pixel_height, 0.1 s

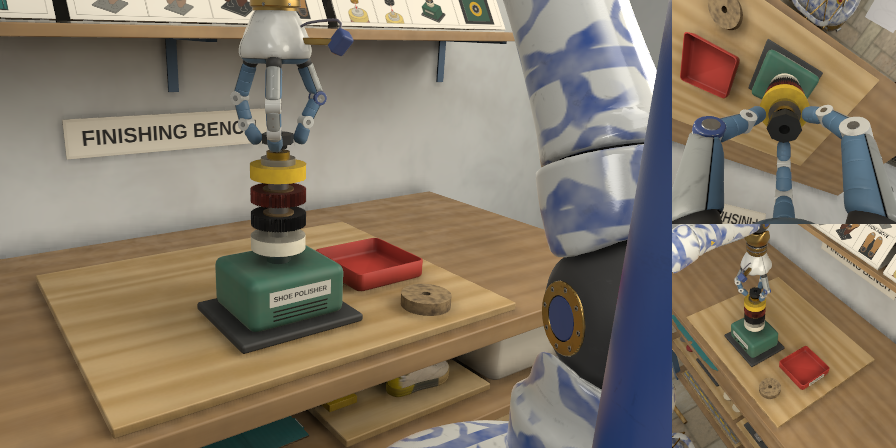R -72 131 782, 1 100 0, -85 1 -52, 48, tips 0 -32 147, 28 16 147, -28 16 147. Base. Camera 393, 1 30 95, 100 -2 0

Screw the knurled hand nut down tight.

R276134261500447500499t500500500i500500500m500500500 B500500500
